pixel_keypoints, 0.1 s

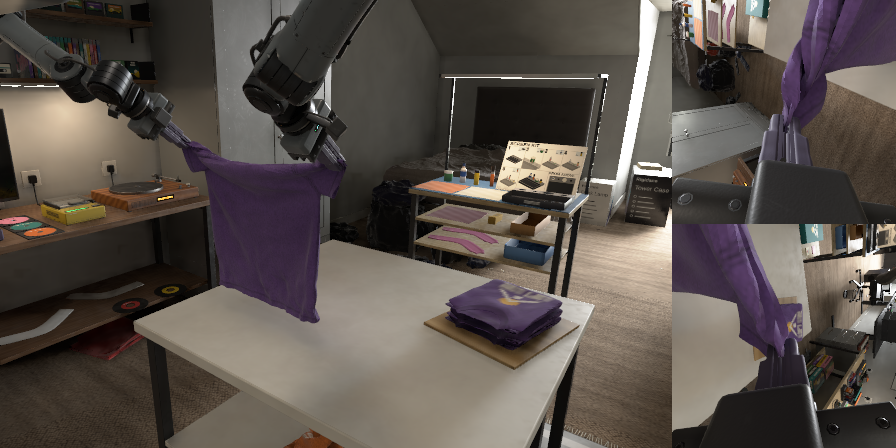R -3 -114 866, 45 45 77, 40 -88 28, 4. L -368 -197 1125, 45 44 77, -39 88 -28, 3. Base. Camera 577, 1 -96 -29

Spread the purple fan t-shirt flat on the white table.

R465346500496412501500400499 L308329500345380501347372499 B441500500
